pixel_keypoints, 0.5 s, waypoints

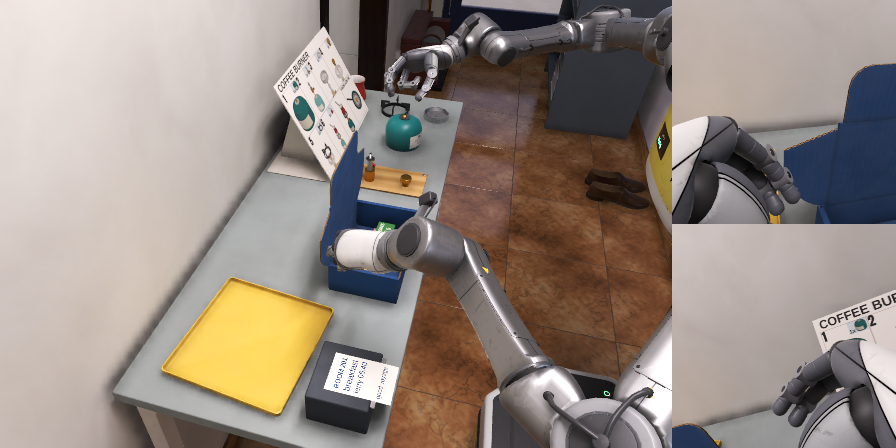R 159 -304 1232, -38 89 -27, -90 -28 34, 50, tips 13 18 134, 26 84 135, 6 84 135, -11 43 71. L 45 56 988, 8 26 96, 98 13 -12, 24, tips 15 -31 134, 26 -71 135, 7 -71 135, -11 -43 72. Base. Camera 875, 0 -76 -65

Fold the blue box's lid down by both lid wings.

R553294526544360531526353524t501510500i500487500m500487500r500500501 L479553485498538491478535489t500500500i500500500m500500500r500500500 B500500500
